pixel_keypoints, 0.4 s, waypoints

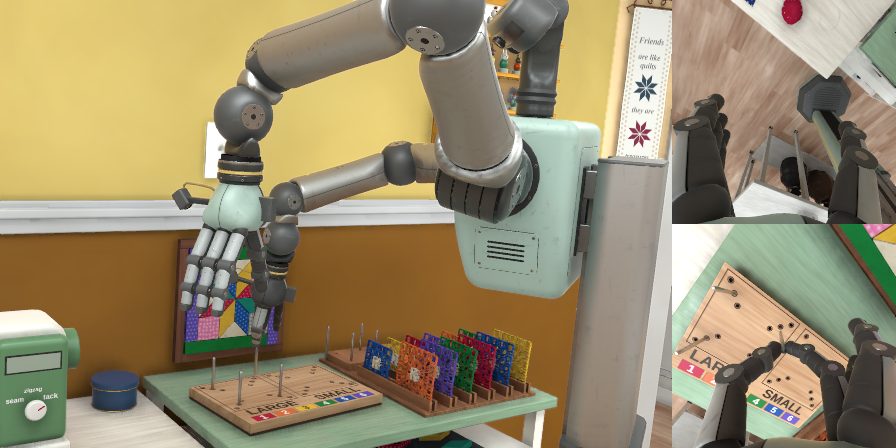R -169 246 1778, -24 94 25, 15 -22 96, 1, tips 0 -11 145, 23 78 145, 0 8 146, -23 86 142. L -137 90 1094, -7 99 14, 41 -10 91, 126, tips 0 76 145, 23 -74 147, 0 -74 147, -23 -74 147. Base. Camera 635, 8 -99 -14

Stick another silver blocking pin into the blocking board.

R433596501420674503423670499t500507497i500500500m500489495r500503498 L403466500424585500368612500 B500499500
